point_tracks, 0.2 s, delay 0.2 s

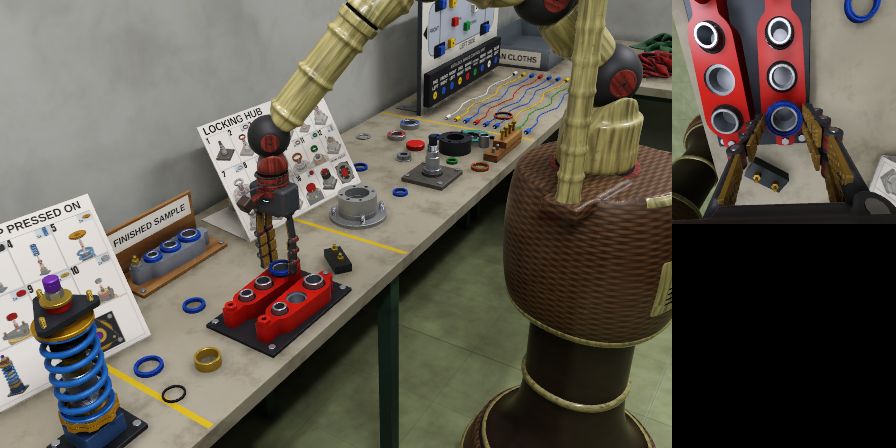R -117 76 1388, 4 88 47, -81 -25 53, 52. Base. Camera 799, -5 -88 -48
0: (274.9, 208.4, 1.332)
1: (292.9, 263.9, 1.369)
2: (266.7, 254.4, 1.408)
base: (0.000, 0.000, 0.000)

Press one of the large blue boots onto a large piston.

0: (275.1, 209.9, 1.333)
1: (292.1, 264.8, 1.373)
2: (268.1, 256.1, 1.408)
